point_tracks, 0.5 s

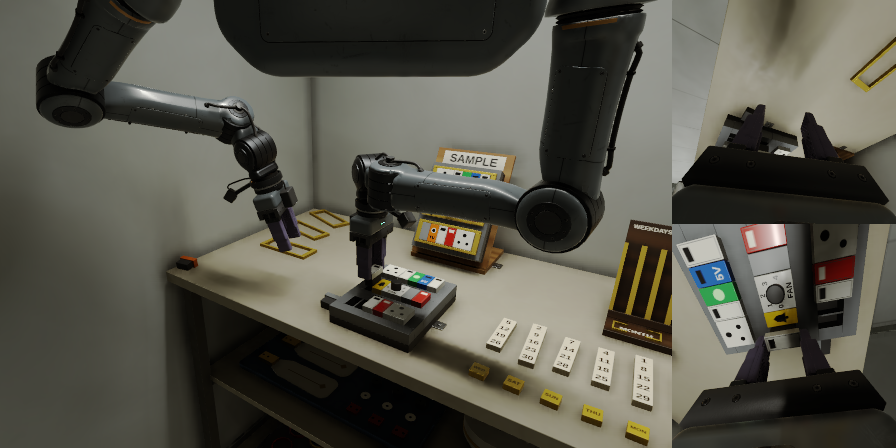R 75 93 937, 1 93 36, -58 30 -76, 44. L -104 33 986, 29 88 38, 23 -45 86, 52. Base. Camera 500, -1 -94 -35
0: (371.3, 213.6, 0.894)
1: (378.0, 261.6, 0.961)
2: (362.2, 272.8, 0.913)
10: (269.3, 188.9, 0.941)
11: (293.1, 230.5, 1.017)
12: (282.7, 245.8, 0.955)
base: (0.000, 0.000, 0.000)

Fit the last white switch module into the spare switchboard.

0: (371.2, 223.9, 0.900)
1: (376.3, 271.6, 0.964)
2: (363.0, 281.5, 0.923)
10: (269.2, 188.9, 0.941)
11: (293.1, 230.5, 1.017)
12: (282.7, 245.9, 0.955)
